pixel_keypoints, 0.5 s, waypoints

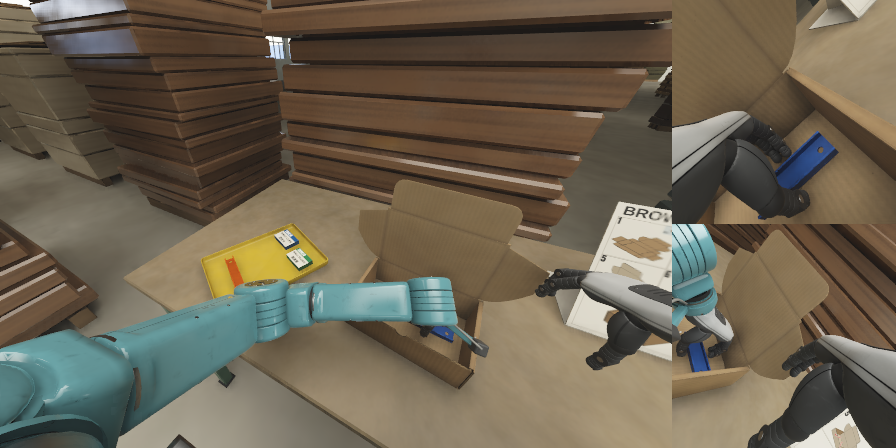R 355 150 341, 5 67 74, -4 -74 68, 88, tips 15 -4 125, 21 98 125, 4 99 125. L 217 229 528, 0 80 60, -54 50 -67, 47, tips 15 -16 124, 21 -76 126, 4 -79 125. Base. Head 24 37. Camera 1336, 0 -80 -59

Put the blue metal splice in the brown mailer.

R806590500761709495706594504t500500500m500499500 L608581454590648466596620454t501489499i500506499m500503500 B500500500
